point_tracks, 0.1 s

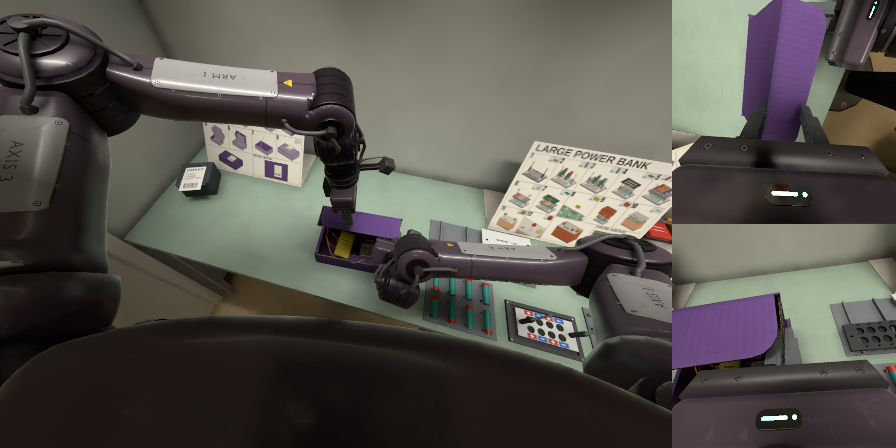R 167 32 624, 22 -45 86, 96 25 -11, 2. L 35 -31 559, 16 52 84, -10 85 -51, 46. Base. Head 6 58. Camera 698, 0 -52 -85
0: (395.8, 260.2, 0.520)
1: (391.1, 233.5, 0.625)
2: (399.0, 235.5, 0.622)
10: (342.7, 177.4, 0.459)
11: (347.8, 221.9, 0.542)
12: (349.7, 200.1, 0.576)
base: (0.000, 0.000, 0.000)
head: (0.099, 1.021)

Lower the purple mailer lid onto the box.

0: (396.1, 260.3, 0.521)
1: (392.0, 233.7, 0.626)
2: (399.1, 235.5, 0.623)
10: (371.2, 186.4, 0.471)
11: (362.9, 228.3, 0.557)
12: (366.9, 207.2, 0.590)
base: (0.000, 0.000, -0.001)
head: (0.097, 1.020)
